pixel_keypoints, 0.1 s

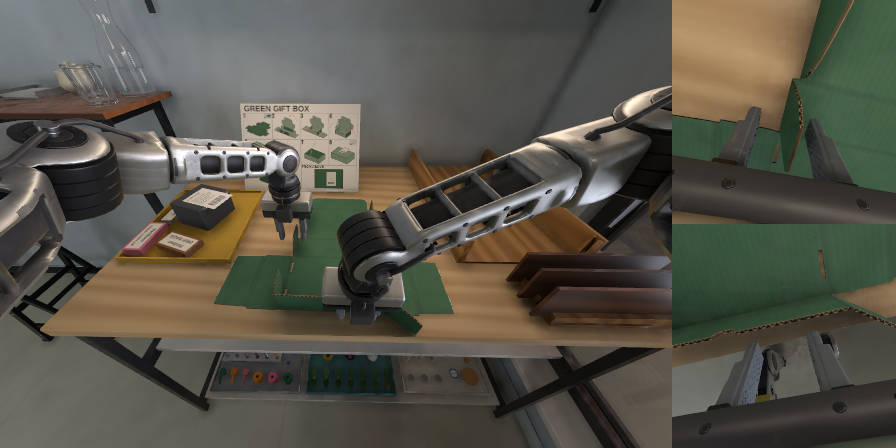R 38 158 402, 0 64 77, 100 3 -3, 45. L -113 29 588, 0 76 64, 100 3 -4, 45. Base. Head 0 40. Camera 448, 0 -76 -64

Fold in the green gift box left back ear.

R526584501 L450457500461515502451514499 B500500500 E501500
